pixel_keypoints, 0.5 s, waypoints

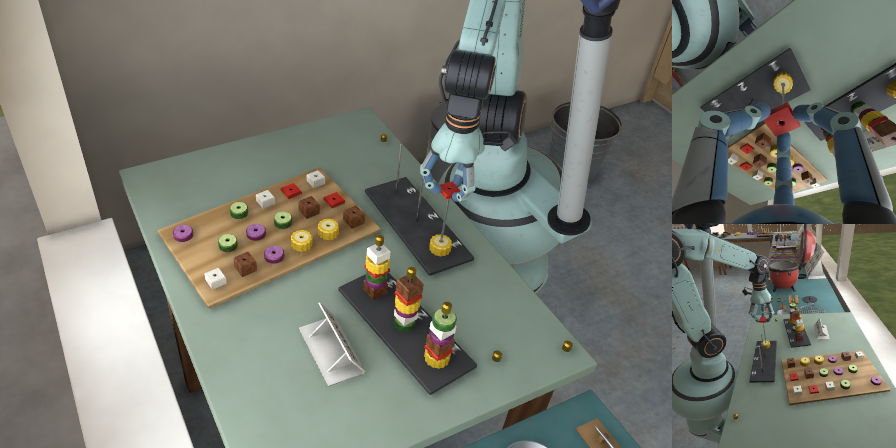R 221 -69 1351, -2 73 69, -57 56 -60, 32, tips 0 -27 146, 18 10 145, -22 12 146. Base. Camera 1054, 2 -73 -69

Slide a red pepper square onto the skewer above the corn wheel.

R618403527614467522606482528t500510496i499498499m508489495 B500500500
